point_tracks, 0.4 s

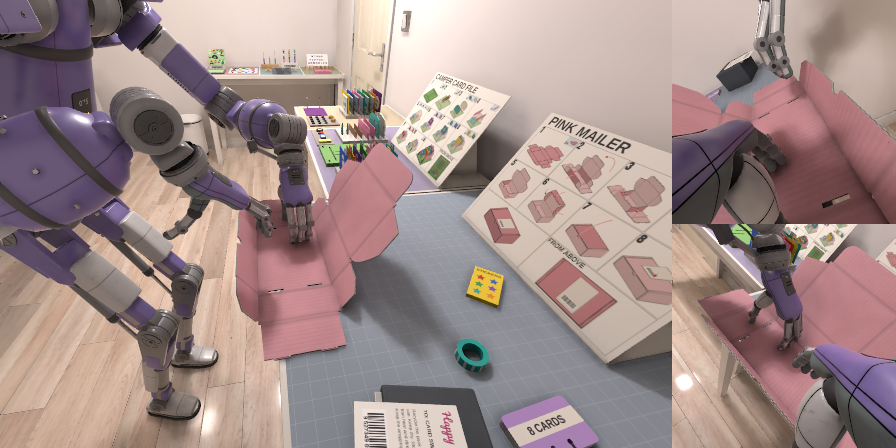R -205 18 542, -27 82 50, 82 -8 57, 96, tips 15 -30 112, 21 124 112, 4 126 112, -12 125 110. L -108 6 723, -11 83 54, -36 -54 76, 77, tips 15 0 124, 21 -93 125, 4 -92 125, -13 -94 121. Base. Camera 1214, 3 -83 -56
0: (224.6, 171.1, 0.483)
1: (182.1, 236.6, 0.509)
2: (250.4, 230.0, 0.576)
3: (0.015, -0.030, 0.112)
4: (0.021, 0.124, 0.112)
5: (0.004, 0.126, 0.112)
6: (-0.012, 0.125, 0.110)
10: (290.6, 179.1, 0.658)
11: (284.2, 214.9, 0.760)
12: (294.4, 237.7, 0.686)
13: (0.015, 0.000, 0.124)
14: (0.021, -0.093, 0.125)
15: (0.004, -0.092, 0.125)
16: (-0.013, -0.094, 0.121)
base: (0.000, 0.000, 0.000)

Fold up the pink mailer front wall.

0: (244.9, 170.6, 0.488)
1: (198.5, 238.8, 0.497)
2: (260.2, 230.1, 0.580)
3: (0.015, -0.021, 0.118)
4: (0.021, 0.115, 0.119)
5: (0.004, 0.117, 0.119)
6: (-0.012, 0.116, 0.116)
10: (291.0, 185.7, 0.662)
11: (282.8, 217.5, 0.770)
12: (293.5, 244.4, 0.691)
15: (0.005, -0.111, 0.125)
